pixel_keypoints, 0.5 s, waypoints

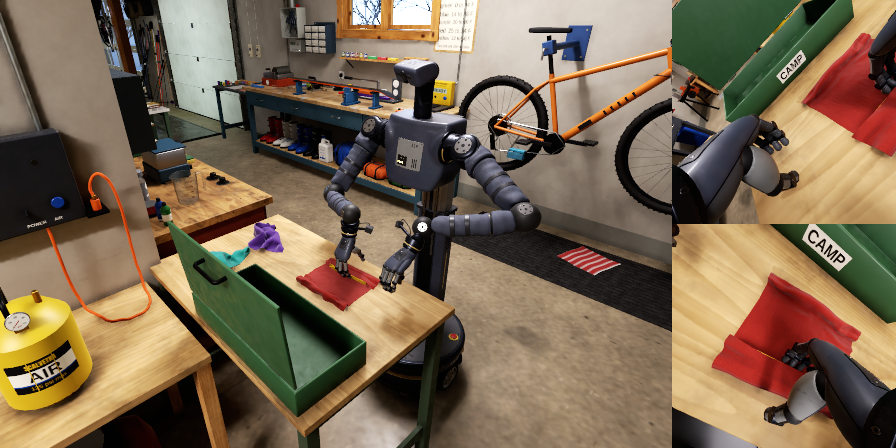R 76 169 1587, 40 67 62, -64 69 -33, 75, tips 15 2 125, 21 92 126, 4 92 125, -12 92 122, -27 90 109. L 197 205 1394, 2 89 46, 86 -25 45, 41, tips 15 -19 124, 21 -75 125, 4 -75 125, -13 -75 122, -27 -77 109. Base. Camera 926, -2 -89 -46

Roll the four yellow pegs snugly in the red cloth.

R506533501525551500512574502t500500500i500500500m500499500l499503499 L557543500563582502548592498t500500500i500501500m500500500r500501500l500500500 B500500500
